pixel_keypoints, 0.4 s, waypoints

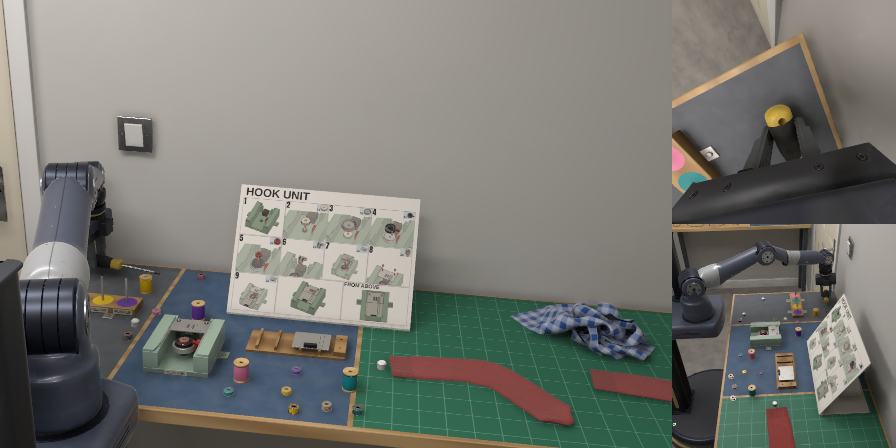R -596 88 1846, -4 90 44, 23 -42 88, 33. Base. Camera 814, 6 -93 -36

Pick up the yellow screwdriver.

R258441471255516468264507465 B500500500
